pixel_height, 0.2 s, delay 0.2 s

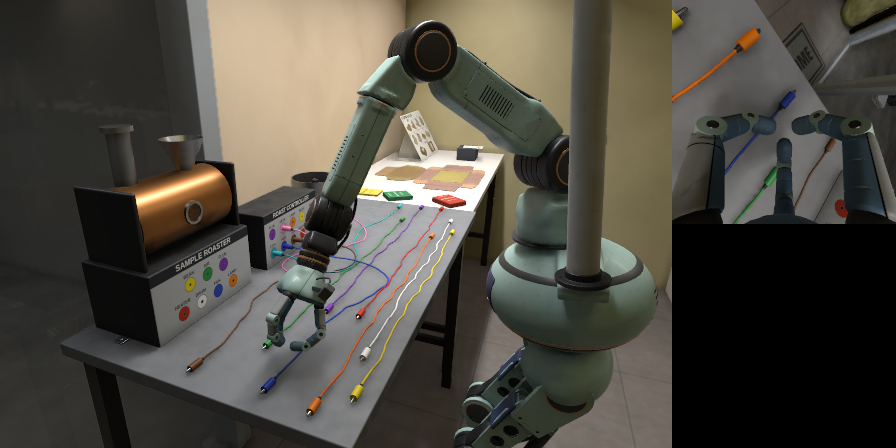R -103 477 675, -33 80 -49, -94 -30 16, 20, tips 0 -18 132, 16 9 133, -15 9 133. Base. Camera 534, 0 34 94, 100 1 0

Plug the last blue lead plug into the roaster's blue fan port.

R272376013500501500499t500500501i500500500m500500500 B500500500
